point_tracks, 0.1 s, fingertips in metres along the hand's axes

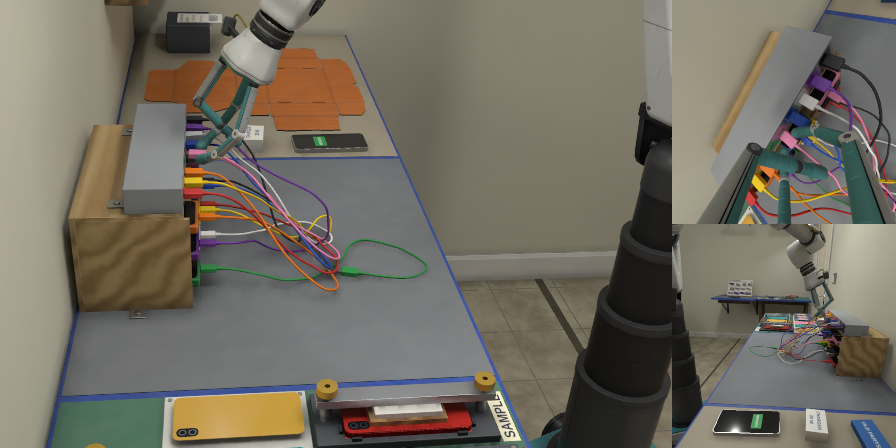R -215 -117 1292, -57 73 38, 81 43 39, 51, tips 0 53 154, 14 11 197, -21 13 198. Base. Camera 1596, 5 -86 -50
0: (234.3, 83.0, 1.247)
1: (171.8, 134.8, 1.278)
2: (213.0, 156.8, 1.306)
3 thumb: (0.000, 0.053, 0.154)
4 index: (0.014, 0.011, 0.197)
5 middle: (-0.021, 0.013, 0.198)
base: (0.000, 0.000, 0.000)

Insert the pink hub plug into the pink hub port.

0: (234.8, 83.0, 1.249)
1: (169.6, 133.2, 1.279)
2: (216.0, 158.0, 1.310)
4 index: (0.029, 0.015, 0.200)
5 middle: (-0.019, 0.012, 0.198)
